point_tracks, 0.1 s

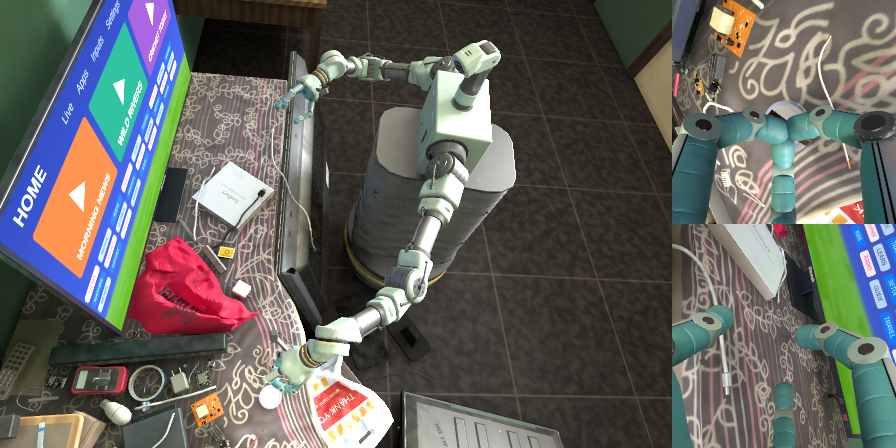R -170 -395 1405, -68 71 -18, -67 -70 -26, 64, tips 0 -51 147, 16 10 147, -44 25 147. L -164 400 1039, -66 58 48, -6 -68 73, 0, tips 0 10 133, 5 -2 132, -8 -5 133. Camera 1180, 11 -48 -87
0: (309.6, 85.3, 1.427)
1: (294.1, 117.5, 1.416)
2: (276.9, 98.7, 1.394)
3: (0.000, -0.051, 0.147)
4: (0.016, 0.010, 0.147)
5: (-0.044, 0.025, 0.147)
10: (299.7, 360.9, 0.981)
11: (270.8, 376.6, 1.047)
12: (270.3, 384.1, 1.032)
13: (0.000, 0.010, 0.133)
14: (0.005, -0.002, 0.132)
15: (-0.008, -0.005, 0.133)

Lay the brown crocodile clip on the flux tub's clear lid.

0: (309.6, 85.3, 1.427)
1: (294.1, 117.4, 1.416)
2: (277.0, 98.7, 1.394)
4: (0.016, 0.009, 0.147)
5: (-0.044, 0.026, 0.147)
10: (295.2, 369.3, 0.971)
11: (267.1, 387.6, 1.033)
12: (267.3, 395.3, 1.018)
13: (0.000, 0.006, 0.131)
14: (0.000, 0.000, 0.129)
15: (-0.003, -0.001, 0.129)
